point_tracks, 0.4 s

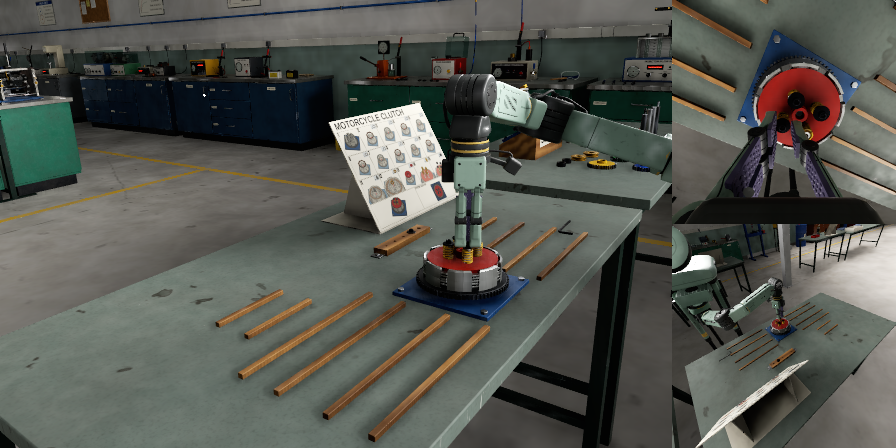R 237 19 1026, 5 95 31, 20 -31 93, 18. Base. Camera 468, -4 -95 -31
0: (468.3, 168.2, 0.989)
1: (466.9, 237.2, 1.008)
2: (466.5, 230.2, 1.044)
base: (0.000, 0.000, 0.000)

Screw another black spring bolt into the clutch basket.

0: (467.5, 168.3, 0.988)
1: (474.8, 236.0, 1.012)
2: (456.7, 231.6, 1.039)
